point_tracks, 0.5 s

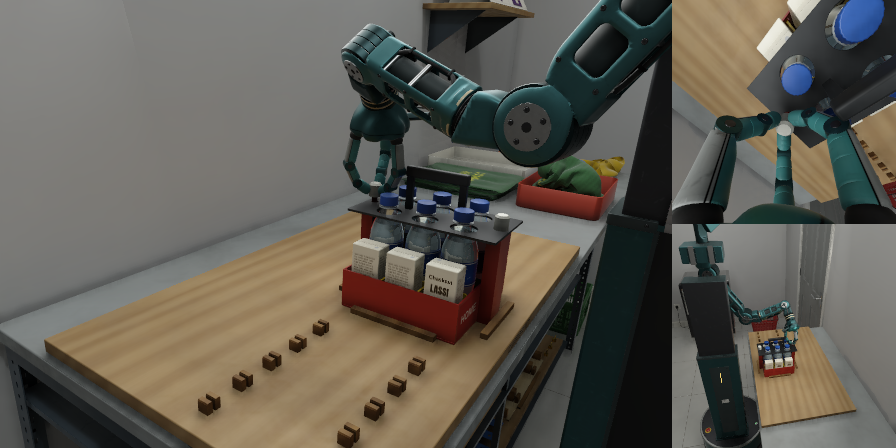R 71 -67 903, -1 88 48, -35 45 -82, 14, tips 0 -13 150, 13 7 151, -16 9 151. Base. Camera 434, 3 -95 -32
0: (379.2, 116.8, 0.845)
1: (378.7, 180.5, 0.917)
2: (373.2, 188.0, 0.889)
3: (0.000, -0.013, 0.150)
4: (0.013, 0.007, 0.151)
5: (-0.016, 0.009, 0.151)
base: (0.000, 0.000, 0.000)

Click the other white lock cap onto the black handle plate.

0: (378.9, 120.2, 0.847)
1: (379.2, 182.3, 0.923)
2: (371.9, 192.4, 0.886)
3: (-0.001, 0.012, 0.134)
4: (-0.023, -0.009, 0.121)
5: (0.022, -0.012, 0.116)
